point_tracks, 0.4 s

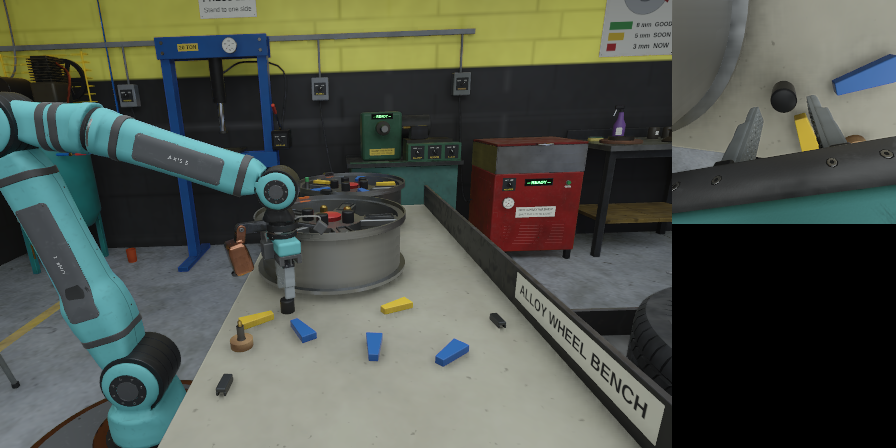R -111 140 871, 3 96 28, 40 25 -88, 50. Base. Camera 435, -3 -96 -28
0: (281.2, 234.6, 0.838)
1: (280.5, 280.4, 0.902)
2: (289.6, 292.7, 0.841)
base: (0.000, 0.000, 0.000)

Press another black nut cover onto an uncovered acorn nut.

0: (281.5, 241.4, 0.842)
1: (280.8, 286.4, 0.907)
2: (289.9, 299.1, 0.845)
